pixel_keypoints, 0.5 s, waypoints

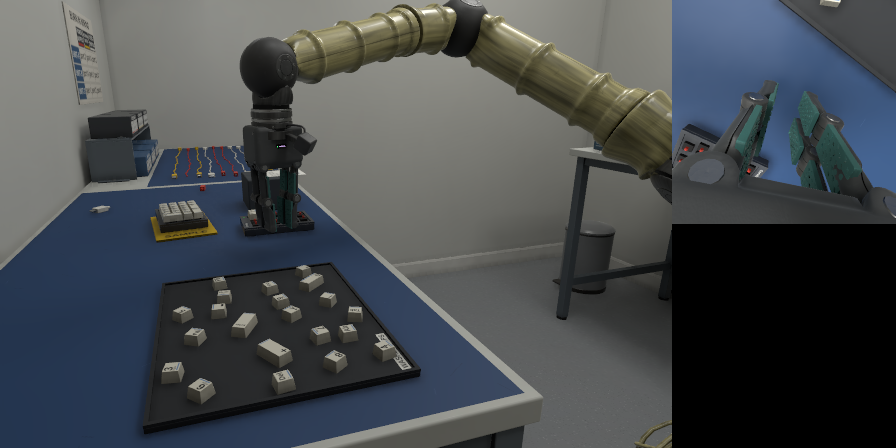R -98 -13 752, 1 96 30, -84 17 -52, 25. Camera 1129, -1 -96 -28

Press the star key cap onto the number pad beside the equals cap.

R457418386471532397448542385
